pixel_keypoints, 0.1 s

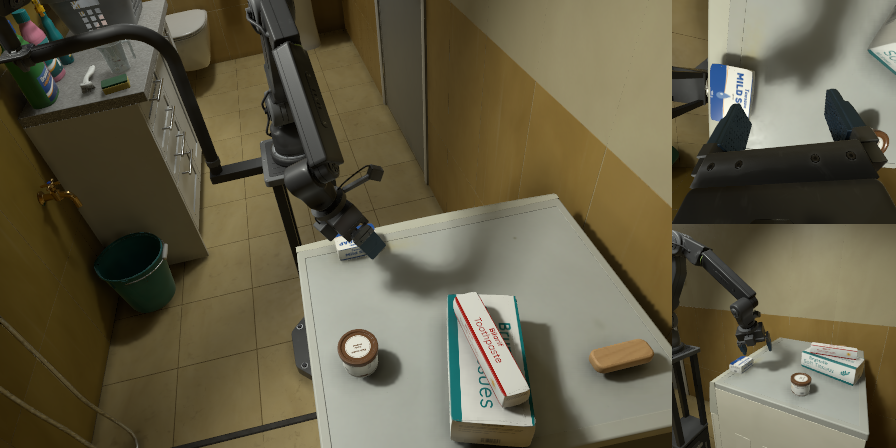R 49 25 947, 56 57 60, 47 38 -80, 92. Camera 1635, -14 -72 -68

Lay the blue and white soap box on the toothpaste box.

R467463548500485540518531547
